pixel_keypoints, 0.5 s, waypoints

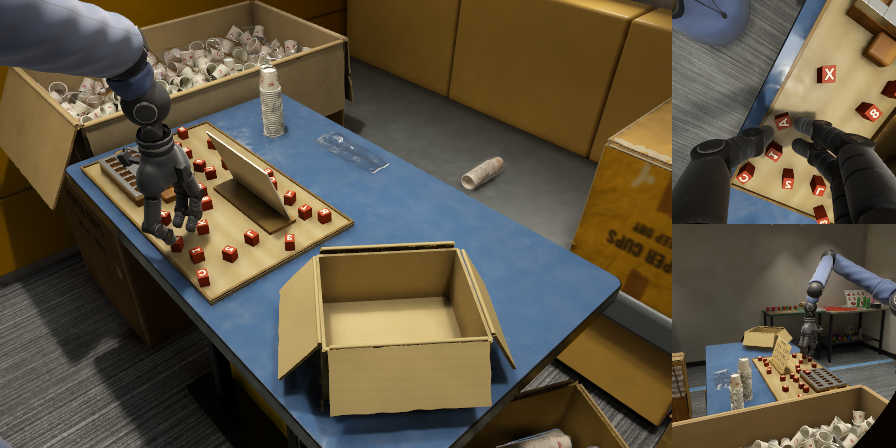R -301 7 1084, 1 76 65, 39 -60 70, 23, tips 0 -24 177, 15 22 178, -15 22 178. Base. Camera 1492, 0 -78 -62

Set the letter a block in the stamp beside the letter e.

R329442512336526513348509509t500505500i500496500m500496500
